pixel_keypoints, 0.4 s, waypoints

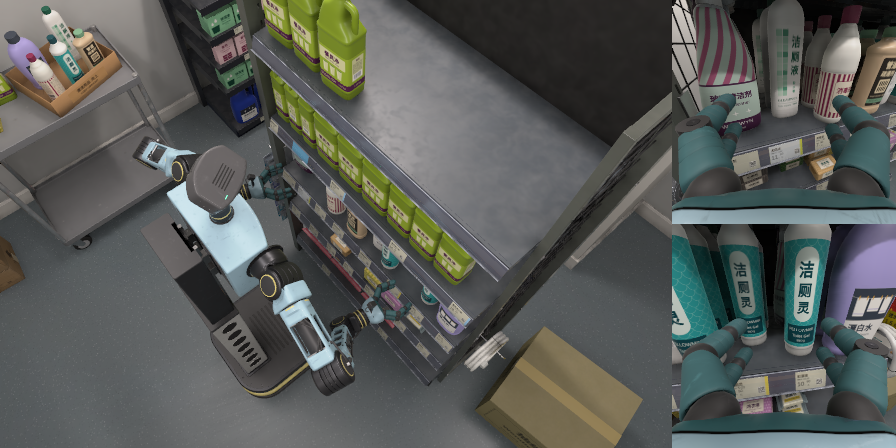R 210 239 1638, 86 -46 22, 51 75 -43, 76, tips 18 -46 131, 19 47 131, -19 46 131, -19 -46 131. L -197 -164 1857, 94 -31 14, 33 82 -46, 100, tips 18 58 131, 19 -58 131, -19 -58 131, -19 58 131. Base. Camera 1655, -3 -48 -88

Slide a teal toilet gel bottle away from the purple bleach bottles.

R538642493560596493577635491t500500500i500500500m500500500r500500500 L417448500452450501443417499t500500500i500500500m500500500r500501500 B500500500
